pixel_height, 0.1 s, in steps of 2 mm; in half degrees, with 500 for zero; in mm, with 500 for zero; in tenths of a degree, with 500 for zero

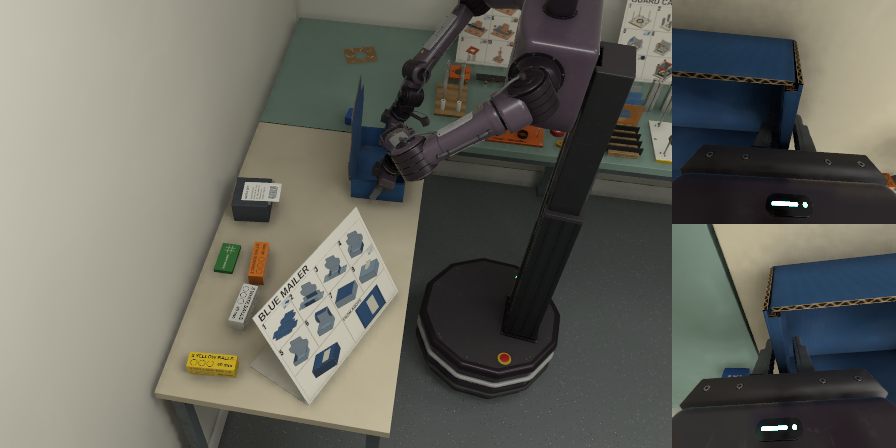R 158 1528 1692, -37 93 6, -15 0 -99, 24. L 119 1531 1449, -37 93 6, -15 0 -99, 24. Base. Camera 2382, 0 76 65, 100 0 0

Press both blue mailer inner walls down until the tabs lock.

R382140422500500501500 L373193421500500501500 B500500500
